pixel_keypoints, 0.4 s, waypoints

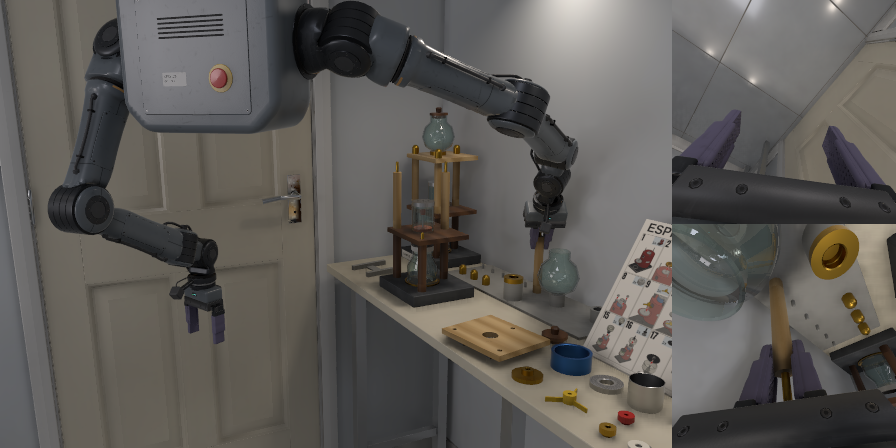R 520 47 1606, 8 73 68, -99 -1 12, 21. L -326 272 1574, 2 97 22, -74 -14 66, 94. Base. Camera 1357, -2 -97 -22

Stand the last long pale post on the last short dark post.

R684398482678456484671457481 L367592500 B500500500
